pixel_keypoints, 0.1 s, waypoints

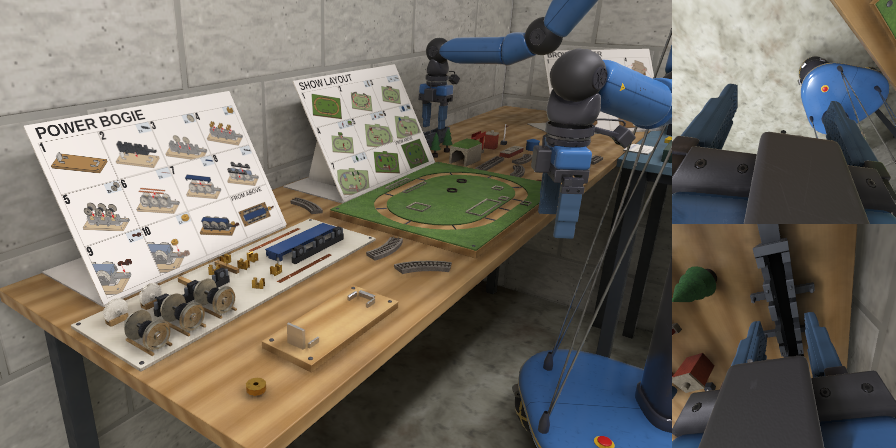R 310 -316 1837, 0 93 37, -78 -23 58, 44. L 352 -10 930, 0 93 37, 10 -37 92, 94. Base. Camera 460, 0 -93 -37

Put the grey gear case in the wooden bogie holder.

R598302505604361505587357505 L728380500 B500500500
